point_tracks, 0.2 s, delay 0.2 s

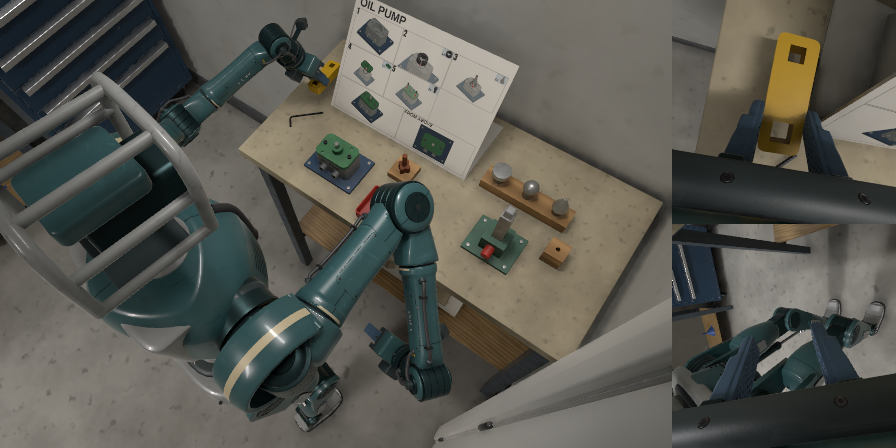R 94 238 1048, -32 -15 94, 74 58 34, 50. L -47 -391 1334, 45 16 88, 77 43 -47, 37. Base. Camera 1100, -9 -42 -90
0: (405.0, 358.6, 0.936)
1: (367.4, 327.3, 1.036)
2: (391.1, 344.1, 1.060)
10: (294.0, 57.2, 1.229)
11: (325.4, 80.6, 1.320)
12: (309.4, 74.3, 1.347)
base: (0.000, 0.000, 0.000)

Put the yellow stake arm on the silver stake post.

0: (404.9, 358.9, 0.936)
1: (367.3, 327.5, 1.036)
2: (391.0, 344.3, 1.060)
10: (268.7, 55.2, 1.141)
11: (299.4, 78.5, 1.240)
12: (293.6, 75.9, 1.250)
